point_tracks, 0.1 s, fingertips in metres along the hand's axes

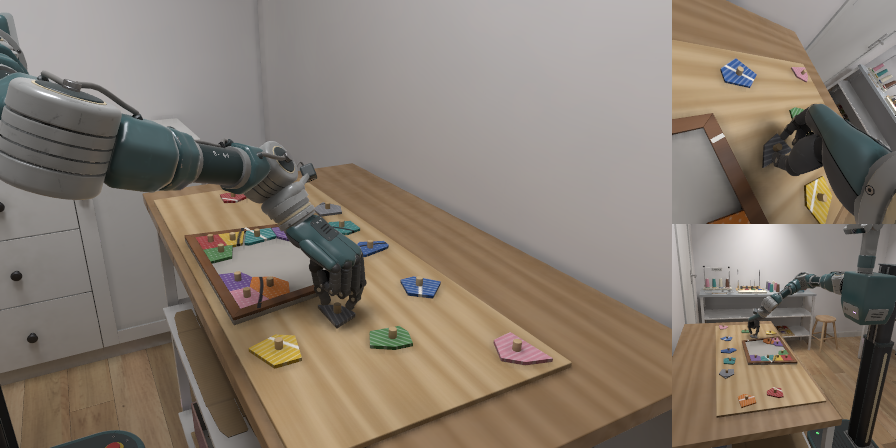R 2 115 836, 1 93 37, 92 14 -37, 12, tips 15 28 125, 15 68 125, 6 43 74, -9 41 66, -22 39 59. Base. Camera 460, -1 -93 -38
0: (335.5, 225.9, 0.791)
1: (326.4, 296.0, 0.842)
2: (345.8, 300.1, 0.830)
3 thumb: (0.015, 0.028, 0.125)
4 index: (0.015, 0.068, 0.125)
5 middle: (0.006, 0.043, 0.074)
6 ring: (-0.009, 0.041, 0.066)
7 little: (-0.022, 0.039, 0.059)
base: (0.000, 0.000, 0.000)

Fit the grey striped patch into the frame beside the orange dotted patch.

0: (335.3, 228.9, 0.793)
1: (328.2, 299.0, 0.843)
2: (343.7, 302.3, 0.833)
3 thumb: (0.015, 0.033, 0.125)
4 index: (0.015, 0.064, 0.125)
5 middle: (0.006, 0.044, 0.074)
7 little: (-0.021, 0.039, 0.059)
